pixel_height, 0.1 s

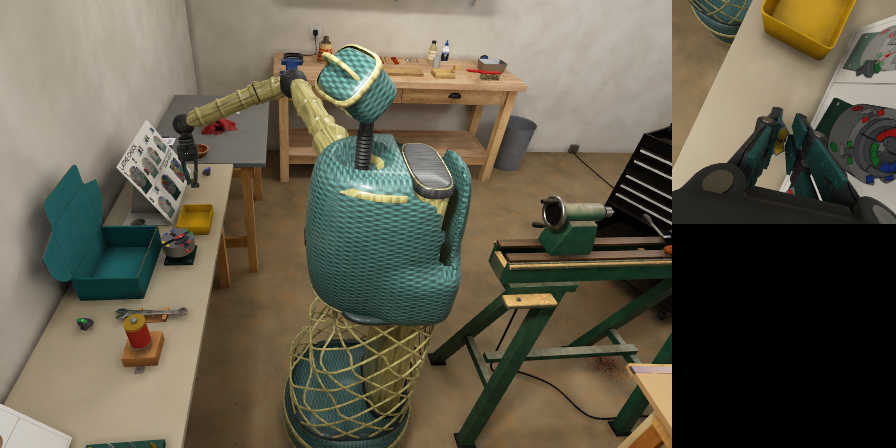R -561 970 1544, 8 96 -26, -97 1 -26, 16. Base. Camera 1054, 4 61 80, 100 -6 0

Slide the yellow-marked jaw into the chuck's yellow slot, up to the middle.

R189179092500512500484 B500500500
